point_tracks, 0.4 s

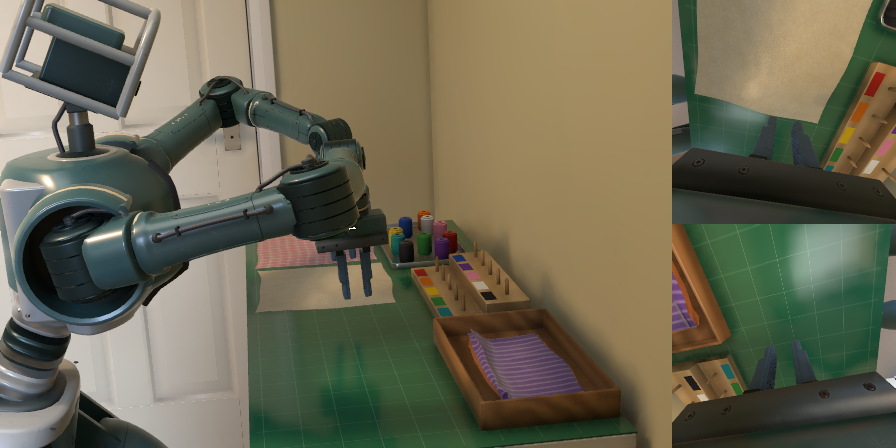R 33 103 1523, 11 96 26, -99 14 -7, 22. L 13 51 1730, 11 96 25, 99 -13 7, 22. Base. Camera 582, -6 -97 -25
0: (347.4, 215.1, 1.492)
1: (369.0, 286.3, 1.525)
2: (342.6, 290.1, 1.522)
10: (334.9, 186.3, 1.699)
11: (353.7, 249.7, 1.731)
12: (330.5, 252.8, 1.728)
base: (0.000, 0.000, 0.000)

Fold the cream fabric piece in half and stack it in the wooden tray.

0: (347.2, 215.0, 1.493)
1: (368.9, 286.3, 1.525)
2: (342.5, 290.0, 1.522)
10: (334.8, 186.3, 1.700)
11: (353.6, 249.8, 1.731)
12: (330.4, 252.9, 1.728)
base: (0.000, 0.066, 0.002)
